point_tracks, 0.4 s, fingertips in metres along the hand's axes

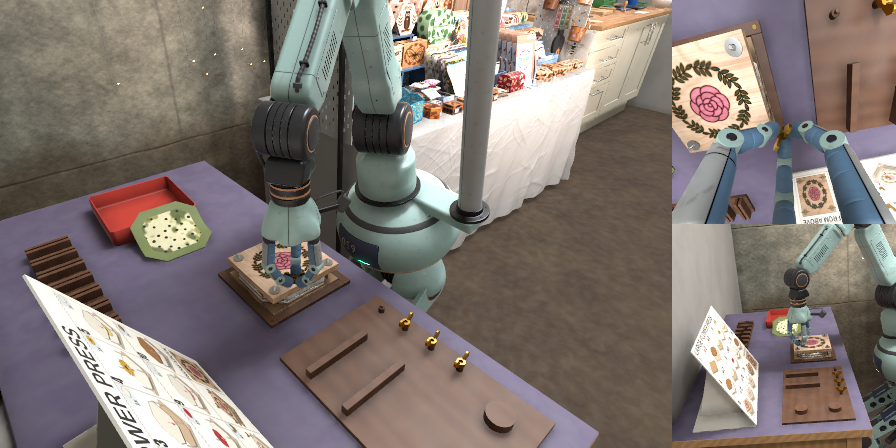R -68 86 721, -1 84 54, -1 54 -84, 9, tips 0 -14 147, 10 6 147, -10 6 146. Base. Camera 560, 1 -84 -54
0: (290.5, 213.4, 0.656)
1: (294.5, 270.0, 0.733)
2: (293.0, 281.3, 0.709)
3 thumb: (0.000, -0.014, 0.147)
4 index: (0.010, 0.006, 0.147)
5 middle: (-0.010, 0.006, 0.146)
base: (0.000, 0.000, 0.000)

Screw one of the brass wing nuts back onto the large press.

0: (266.5, 209.2, 0.669)
1: (273.6, 267.1, 0.742)
2: (268.4, 274.3, 0.726)
3 thumb: (0.000, -0.004, 0.142)
4 index: (0.001, 0.000, 0.141)
5 middle: (0.000, -0.002, 0.140)
